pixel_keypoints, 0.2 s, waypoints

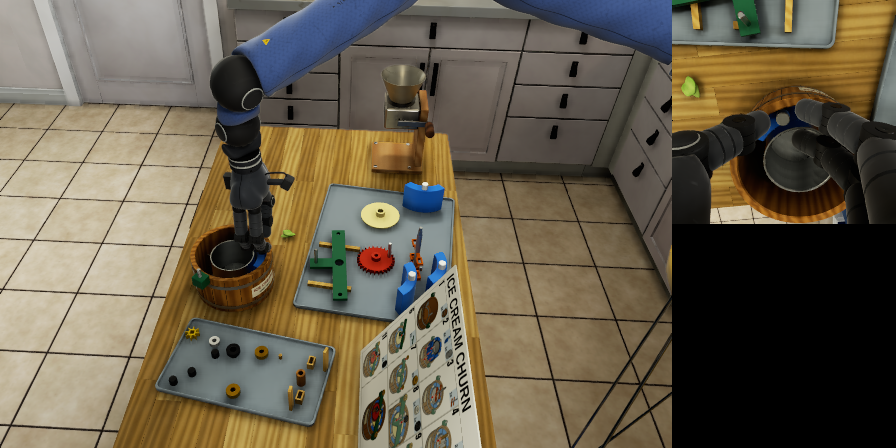R -152 25 1191, 7 76 65, -22 65 -73, 20, tips 0 -24 177, 15 19 178, -15 18 178. Base. Camera 947, 1 -74 -67

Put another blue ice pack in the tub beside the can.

R446446486456508485450525489t500503499i500500500m500500500 B500500500
